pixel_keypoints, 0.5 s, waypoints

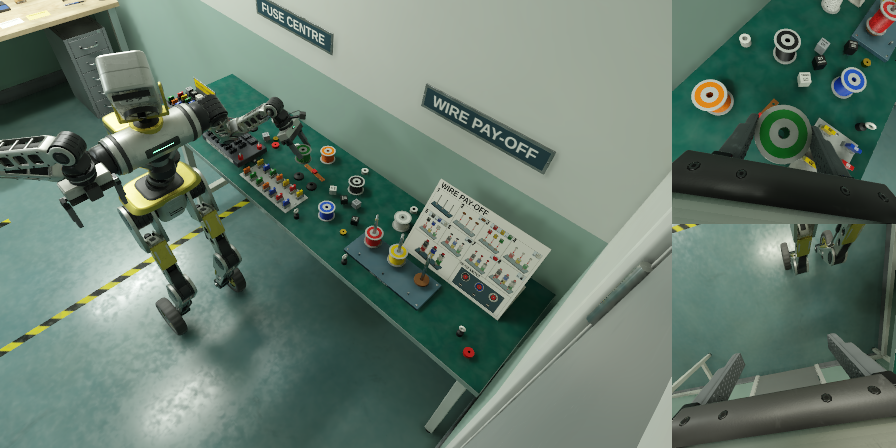R -611 -35 1142, -4 64 77, 71 -52 48, 110. L -131 -295 1759, 50 70 52, -35 71 -61, 66. Base. Camera 1315, 4 -64 -77

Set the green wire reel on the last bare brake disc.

R248429500 L475364408489411414495392413 B500500500
